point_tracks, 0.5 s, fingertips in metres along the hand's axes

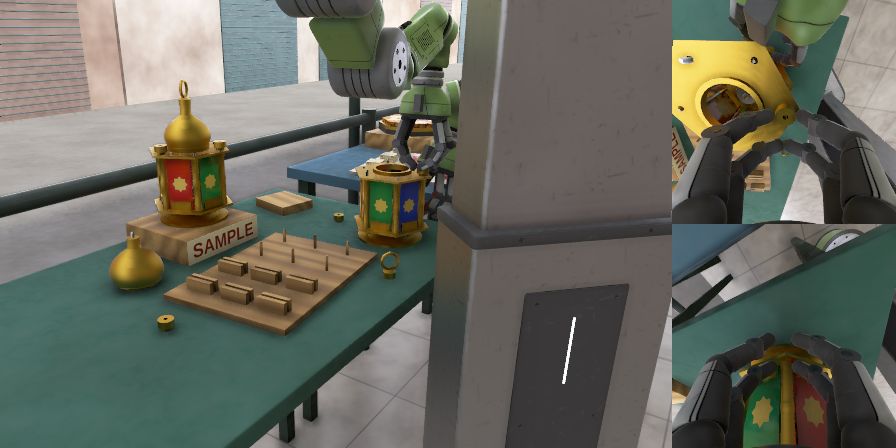R 189 -31 1212, -32 94 13, 54 29 -79, 17, tips 19 -17 147, 18 17 147, -18 17 147, -18 -16 147. L 164 -114 1082, -5 97 23, 89 15 -43, 23, tips 19 20 145, 18 -18 145, -18 -7 141, -18 8 141. Base. Camera 422, 0 -94 -34
0: (440.4, 156.5, 1.197)
1: (416.0, 206.6, 1.227)
2: (427.4, 211.3, 1.197)
3 thumb: (0.019, -0.017, 0.147)
4 index: (0.018, 0.017, 0.147)
5 middle: (-0.018, 0.017, 0.147)
6 ring: (-0.018, -0.016, 0.147)
10: (424.6, 101.4, 1.054)
11: (429.5, 165.6, 1.073)
12: (408.6, 163.2, 1.091)
13 thumb: (0.019, 0.020, 0.145)
14 index: (0.018, -0.018, 0.145)
15 middle: (-0.018, -0.007, 0.141)
16 ring: (-0.018, 0.008, 0.141)
base: (0.000, 0.000, 0.000)

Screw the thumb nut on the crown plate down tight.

0: (440.4, 159.4, 1.197)
1: (416.5, 209.7, 1.228)
2: (427.9, 214.3, 1.198)
5 middle: (-0.018, 0.023, 0.149)
6 ring: (-0.018, -0.018, 0.147)
10: (425.3, 100.3, 1.054)
11: (434.5, 163.6, 1.079)
12: (410.6, 163.2, 1.082)
13 thumb: (0.019, 0.022, 0.146)
14 index: (0.018, -0.021, 0.146)
15 middle: (-0.018, -0.018, 0.144)
16 ring: (-0.018, 0.019, 0.145)
